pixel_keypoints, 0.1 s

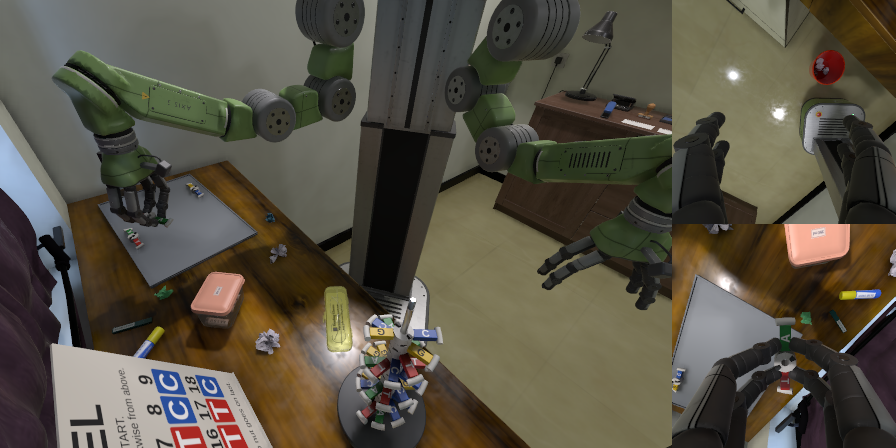R -383 -18 630, -4 78 63, -24 60 -76, 5, tips 18 -9 146, 18 13 146, -18 12 145, -18 -10 145. L 465 112 558, -3 78 63, -96 -19 19, 126, tips 18 74 147, 18 -74 147, -18 -74 147, -18 74 147. Base. Camera 579, 3 -78 -63

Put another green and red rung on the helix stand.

R291409395319491405313500410t500525486i500465478m500466479r500533479 L794516500 B500500500
